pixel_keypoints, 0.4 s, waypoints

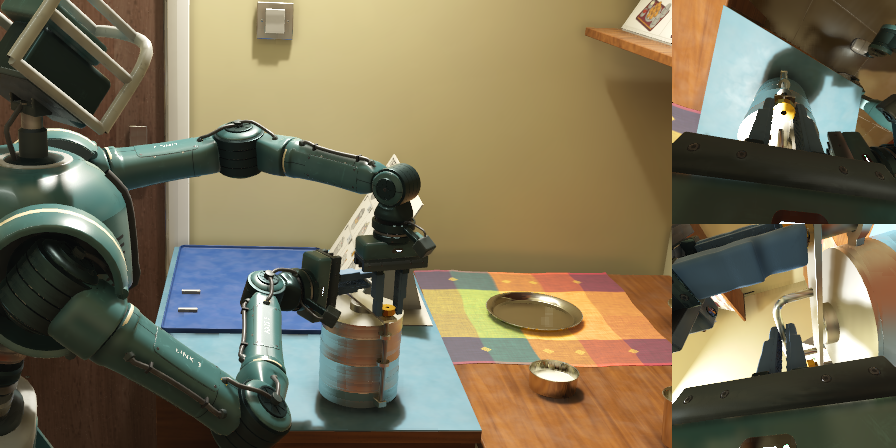R 46 94 1615, 78 -8 63, -12 96 27, 7. L 85 136 1551, -5 95 31, -94 6 -32, 25. Base. Camera 797, 5 -95 -31

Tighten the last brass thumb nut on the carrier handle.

R470593500527572501525588500 L555519500541617512560627488 B500500500
